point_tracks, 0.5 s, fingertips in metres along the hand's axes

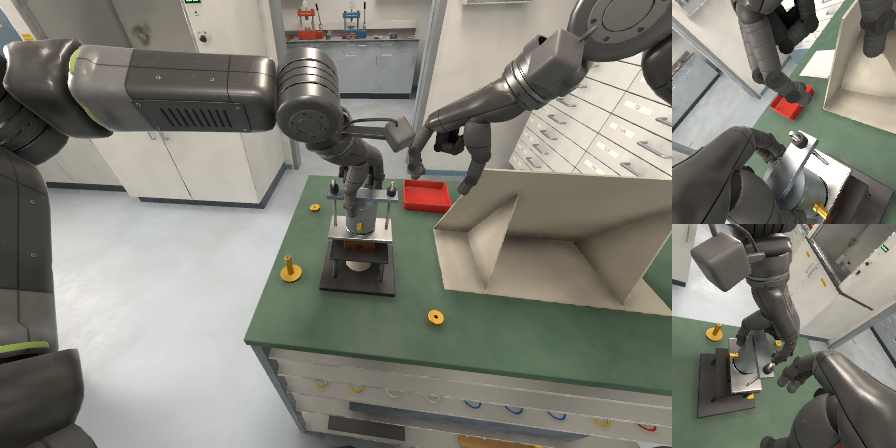R 160 -71 381, 3 75 66, -71 -45 54, 58, tips 15 10 124, 24 83 125, 7 84 125, -10 40 66, -22 39 59. L 46 -41 456, 3 76 65, -56 55 -62, 50, tips 15 -14 124, 24 -80 125, 6 -79 125, -9 -40 61, -21 -40 55. Base. Head 18 37. Camera 463, -3 -75 -66
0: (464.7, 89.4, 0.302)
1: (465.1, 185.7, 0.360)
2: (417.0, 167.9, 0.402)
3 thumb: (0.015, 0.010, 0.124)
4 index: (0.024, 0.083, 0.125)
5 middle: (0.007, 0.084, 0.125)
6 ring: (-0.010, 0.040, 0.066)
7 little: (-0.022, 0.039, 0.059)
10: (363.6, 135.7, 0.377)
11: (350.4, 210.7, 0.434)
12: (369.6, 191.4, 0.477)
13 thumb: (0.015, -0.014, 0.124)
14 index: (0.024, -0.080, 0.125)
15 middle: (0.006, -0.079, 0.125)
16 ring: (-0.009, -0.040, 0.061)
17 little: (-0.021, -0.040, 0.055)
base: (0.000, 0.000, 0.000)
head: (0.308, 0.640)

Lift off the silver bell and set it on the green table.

0: (464.8, 89.5, 0.302)
1: (465.2, 185.9, 0.360)
2: (417.1, 168.0, 0.402)
3 thumb: (0.015, 0.011, 0.124)
7 little: (-0.021, 0.039, 0.059)
10: (365.6, 97.6, 0.343)
11: (353.5, 182.4, 0.404)
12: (369.7, 168.0, 0.438)
13 thumb: (0.017, -0.044, 0.117)
14 index: (0.022, -0.064, 0.122)
15 middle: (0.006, -0.064, 0.121)
16 ring: (-0.010, -0.040, 0.057)
17 little: (-0.021, -0.040, 0.053)
